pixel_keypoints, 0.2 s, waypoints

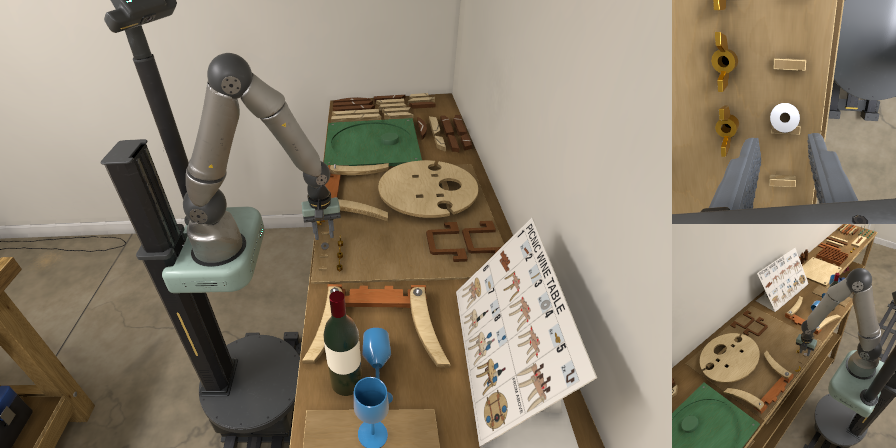R -37 32 1381, 8 78 62, -99 13 -4, 36. Base. Camera 929, -8 -78 -62

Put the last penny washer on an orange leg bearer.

R483473493496519491478520496 B500500500
